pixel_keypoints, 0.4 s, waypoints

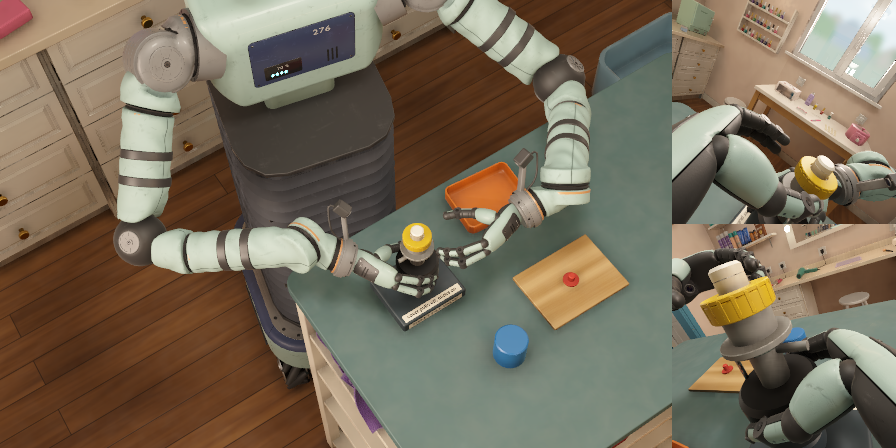R 139 64 1680, 82 -19 55, 49 72 -49, 63, tips 12 3 104, 17 77 105, 3 79 105. L 176 16 1589, -93 2 37, 19 -84 51, 56, tips 13 -5 104, 17 -74 106, 3 -74 105. Camera 1565, -7 -52 -85

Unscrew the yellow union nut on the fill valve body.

R524578500571533497592579502t503552484i500464494m501481498 L663516507592490506586546507t500497500i500501500m500503500
